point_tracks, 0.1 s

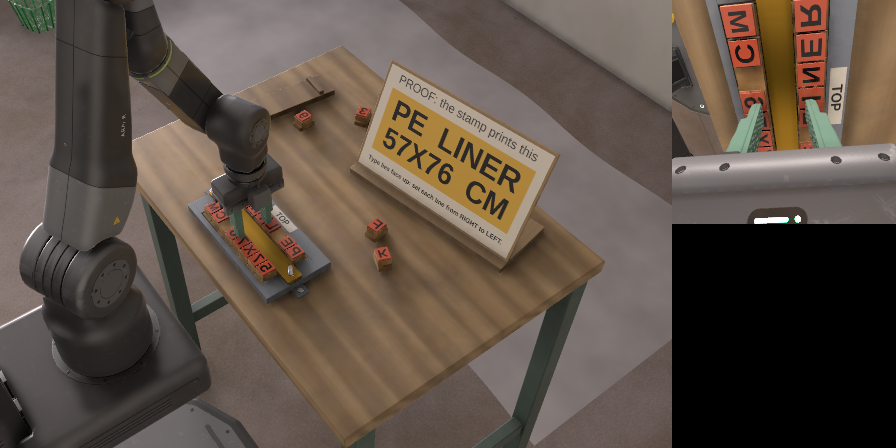R -144 -1 1422, 1 66 75, 80 -45 39, 44. Base. Camera 1114, 0 -66 -75
0: (244.9, 173.0, 1.332)
1: (235.4, 230.7, 1.410)
2: (266.7, 213.9, 1.435)
base: (0.000, 0.000, 0.000)

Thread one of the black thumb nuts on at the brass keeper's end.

0: (244.9, 170.7, 1.330)
1: (235.4, 228.7, 1.408)
2: (266.7, 211.8, 1.433)
